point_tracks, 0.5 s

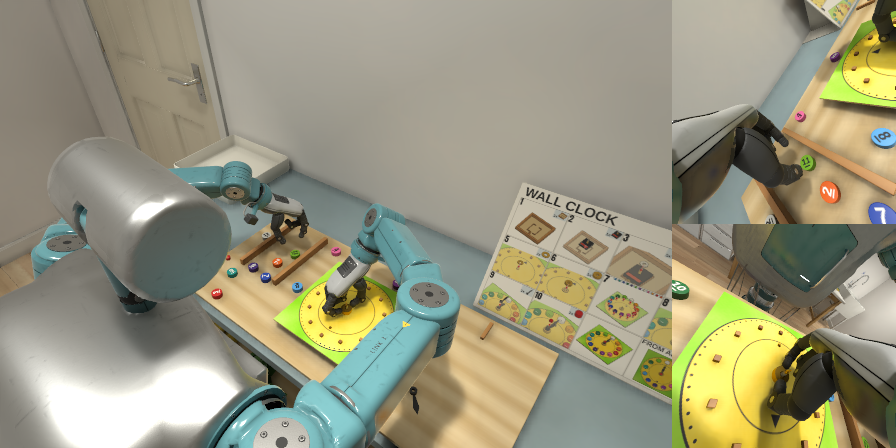R 21 191 975, 6 77 63, -90 32 -31, 10, tips 17 29 106, 20 64 108, 7 44 70. L -112 32 1120, 5 78 63, -90 30 -31, 21, tips 15 -22 124, 15 -72 126, 6 -44 74. Base. Camera 801, -4 -78 -62
0: (342.2, 270.7, 0.899)
1: (350.5, 306.2, 0.980)
2: (338.6, 311.2, 0.970)
3: (0.017, 0.029, 0.106)
4: (0.020, 0.064, 0.108)
5: (0.007, 0.044, 0.070)
10: (285.6, 197.4, 1.045)
11: (283.6, 238.1, 1.114)
12: (298.5, 233.1, 1.126)
13: (0.015, -0.022, 0.124)
14: (0.015, -0.072, 0.126)
15: (0.006, -0.044, 0.074)
base: (0.000, 0.000, 0.000)

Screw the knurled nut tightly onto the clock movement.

0: (343.8, 270.7, 0.900)
1: (349.9, 310.5, 0.971)
2: (342.2, 307.0, 0.980)
3: (0.019, 0.046, 0.098)
4: (0.021, 0.045, 0.097)
5: (0.007, 0.044, 0.064)
10: (285.7, 197.4, 1.045)
11: (283.7, 238.1, 1.114)
12: (298.5, 233.1, 1.126)
13: (0.015, -0.021, 0.124)
14: (0.015, -0.072, 0.125)
15: (0.006, -0.044, 0.075)
